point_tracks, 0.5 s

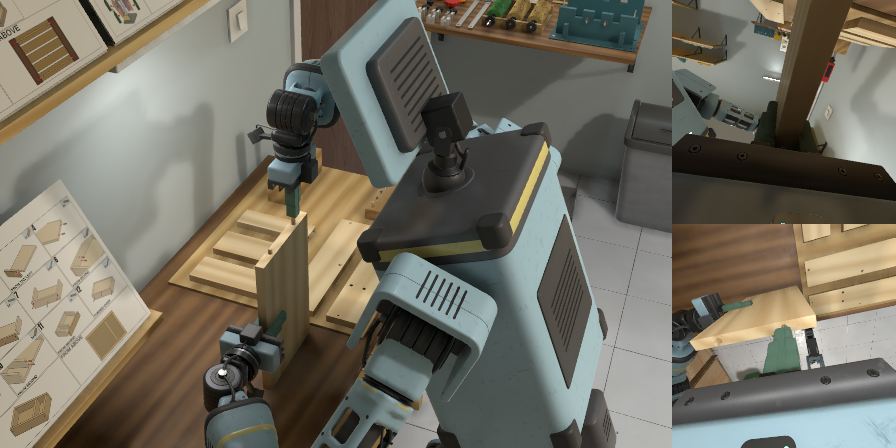R -81 -27 1653, -2 81 58, 39 -53 76, 0. L -118 178 1692, 39 -55 74, -92 -23 31, 18. Base. Camera 1281, 0 -81 -58
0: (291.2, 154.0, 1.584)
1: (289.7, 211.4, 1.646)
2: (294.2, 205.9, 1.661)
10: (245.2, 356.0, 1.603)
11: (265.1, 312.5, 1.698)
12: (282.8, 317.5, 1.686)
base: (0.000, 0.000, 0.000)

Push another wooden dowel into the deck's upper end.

0: (291.0, 167.8, 1.601)
1: (289.8, 224.1, 1.663)
2: (294.3, 218.4, 1.679)
10: (244.9, 356.0, 1.603)
11: (269.0, 313.8, 1.695)
12: (278.4, 316.5, 1.689)
